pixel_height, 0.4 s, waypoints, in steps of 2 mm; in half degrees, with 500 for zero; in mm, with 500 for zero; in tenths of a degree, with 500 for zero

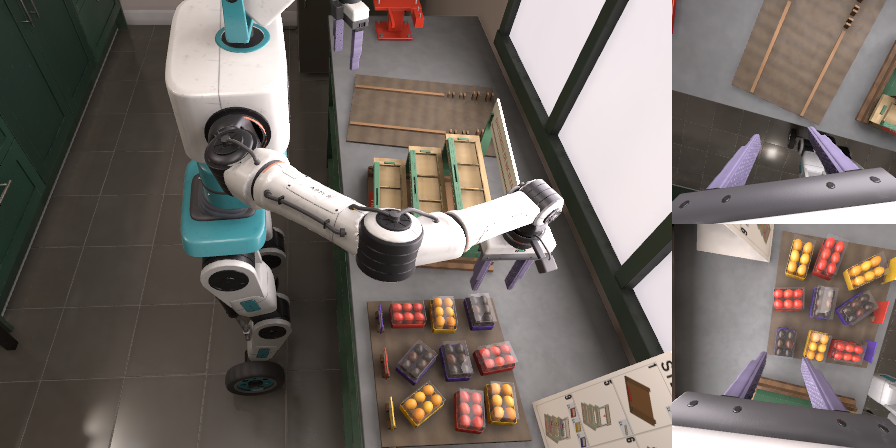R 359 863 523, 0 100 0, -100 0 -5, 63. L 57 787 1208, 0 100 0, 46 0 -89, 86. Base. Camera 1816, 3 79 61, 100 -4 0

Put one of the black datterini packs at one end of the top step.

R484300447500498500500 L345055515 B500500500
